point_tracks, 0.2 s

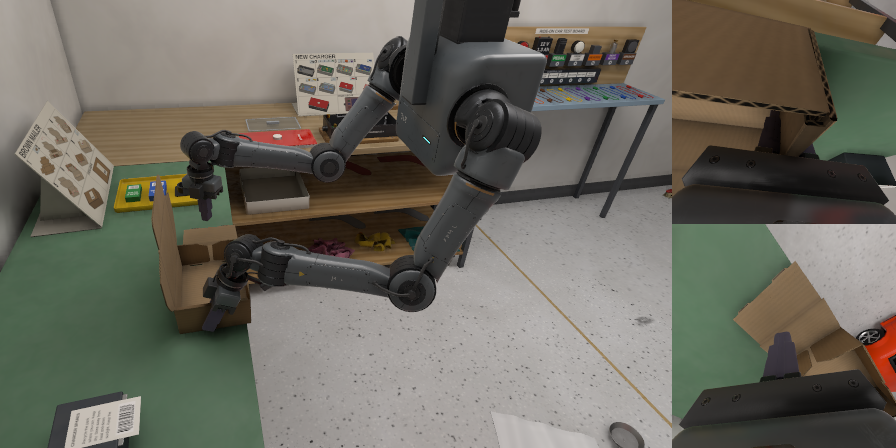R -369 -26 1263, -5 83 56, 97 17 -17, 0. L -296 230 1039, -47 80 37, 26 52 -81, 15. Base. Camera 1632, 5 -82 -56
0: (200.6, 176.7, 1.195)
1: (202.4, 213.4, 1.264)
2: (208.9, 214.6, 1.261)
10: (228.2, 282.4, 0.995)
11: (208.8, 326.2, 1.025)
12: (208.4, 315.8, 1.053)
base: (0.000, 0.000, 0.000)

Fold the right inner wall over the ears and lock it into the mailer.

0: (201.5, 175.2, 1.213)
1: (202.4, 211.4, 1.282)
2: (208.4, 213.2, 1.276)
10: (229.4, 283.4, 0.999)
11: (209.2, 326.6, 1.028)
12: (208.8, 317.5, 1.053)
